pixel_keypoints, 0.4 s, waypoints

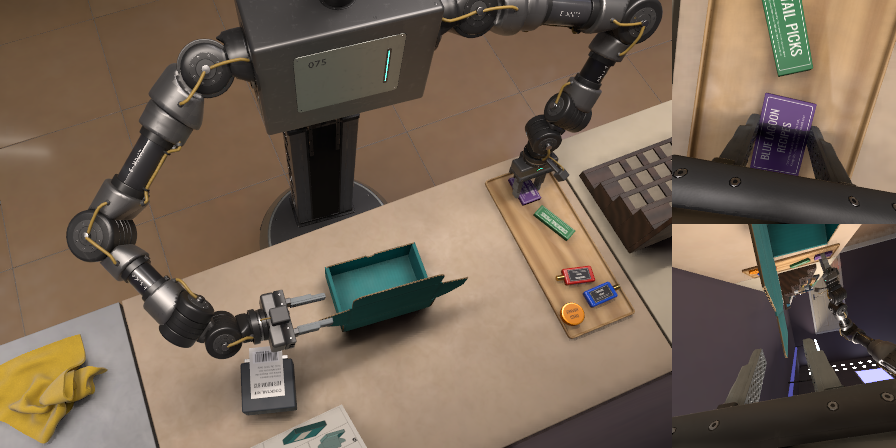R -27 176 1162, 94 -19 27, -29 -88 39, 44. L 522 -95 1549, 8 59 80, -93 33 -15, 54. Base. Camera 2251, 1 -40 -92

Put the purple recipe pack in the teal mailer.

R429647500 L698394463678447465699435465 B500500500
